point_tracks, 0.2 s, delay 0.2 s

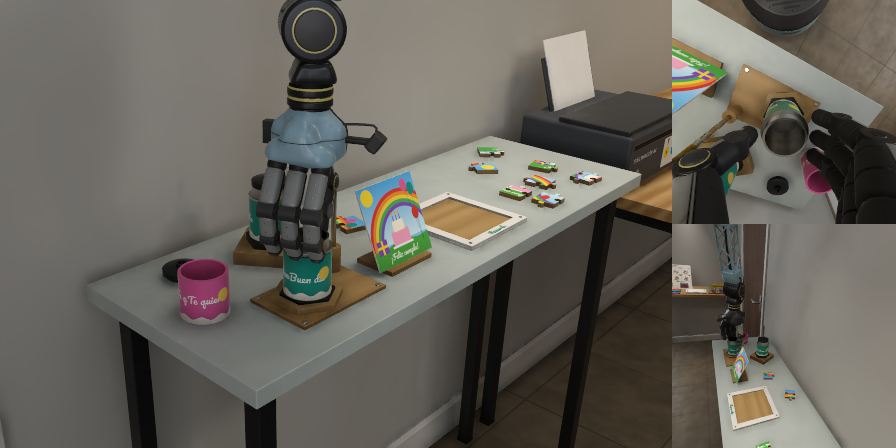R -39 11 1082, -3 93 37, -33 34 -88, 70, tips 0 -48 176, 30 44 178, 0 45 178, -30 44 178. Camera 1398, 2 -92 -40
0: (308.3, 146.7, 1.038)
1: (318.3, 220.0, 1.121)
2: (294.6, 242.7, 1.042)
3: (0.000, -0.048, 0.176)
4: (0.030, 0.044, 0.178)
5: (0.000, 0.045, 0.178)
6: (-0.030, 0.044, 0.178)

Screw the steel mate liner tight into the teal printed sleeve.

0: (306.2, 146.3, 1.039)
1: (305.7, 222.2, 1.112)
2: (307.0, 239.5, 1.053)
3: (0.000, -0.032, 0.176)
4: (0.030, 0.029, 0.178)
5: (0.000, 0.037, 0.178)
6: (-0.030, 0.029, 0.178)
